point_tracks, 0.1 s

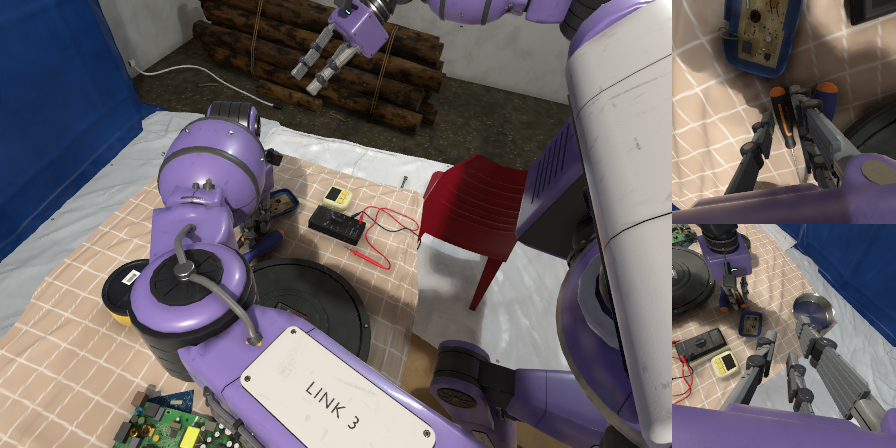R -48 -296 749, -69 66 29, -45 -70 55, 22. L -180 8 749, -8 65 76, 88 40 -25, 28. Camera 608, 9 -65 -76
0: (352.9, 32.5, 0.714)
1: (316.3, 84.8, 0.738)
2: (307.9, 75.0, 0.760)
10: (241.6, 184.4, 0.659)
11: (257.6, 231.5, 0.743)
12: (238.5, 222.1, 0.755)

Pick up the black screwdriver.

0: (352.5, 32.8, 0.715)
1: (316.0, 85.0, 0.738)
2: (307.6, 75.2, 0.761)
10: (241.8, 186.1, 0.662)
11: (255.8, 231.8, 0.748)
12: (240.6, 224.3, 0.757)
